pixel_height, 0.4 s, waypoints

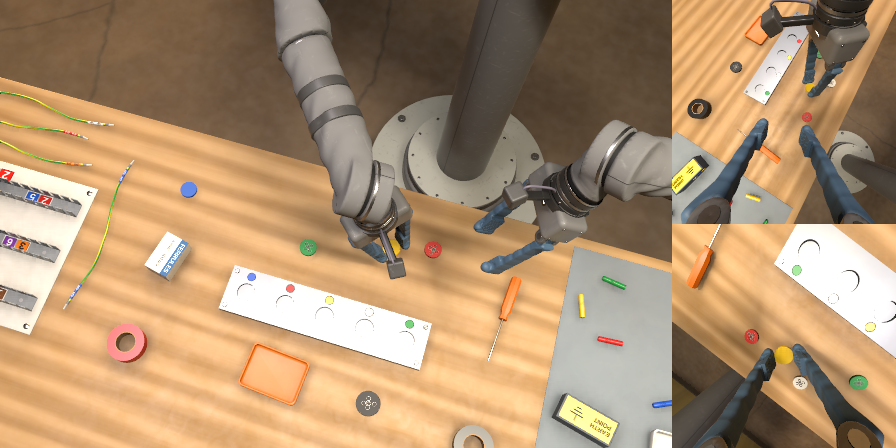R 80 1091 381, 21 98 2, -86 20 -47, 28. L 222 972 340, -46 88 -13, -7 11 99, 50. Camera 1147, -1 93 36, 100 1 0

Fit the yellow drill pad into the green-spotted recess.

R400267073505530477497 L453260137500500500500
